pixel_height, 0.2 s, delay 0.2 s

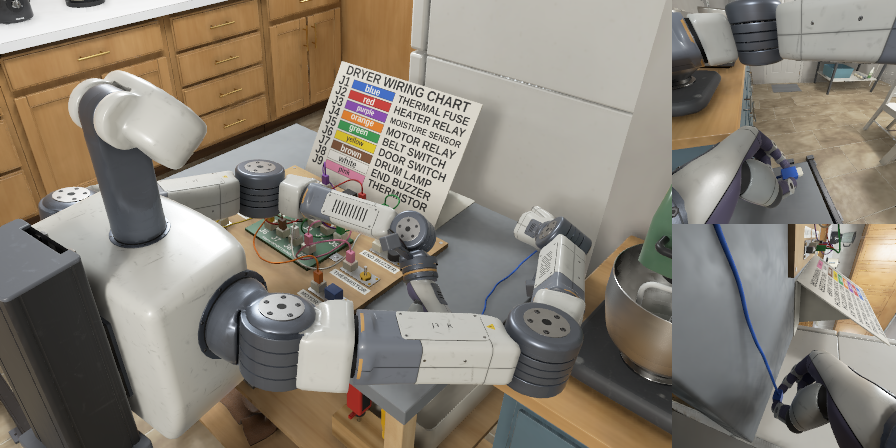R 434 753 1013, 61 59 53, -66 0 75, 3, tips 15 34 124, 16 60 125, 6 45 63, -10 42 57, -22 42 52. L 114 745 669, -42 77 -47, -75 0 66, 4, tips 15 -34 125, 16 -61 125, 6 -44 66, -10 -41 59, -22 -40 54. Base. Camera 789, -1 57 82, 100 2 0

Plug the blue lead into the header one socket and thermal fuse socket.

R532226098487499514497t501511497i502488496m500500500r500500500l501499501 L394306123514502486497t502492498i500507498m500500499r500499498l500499499 B500500500
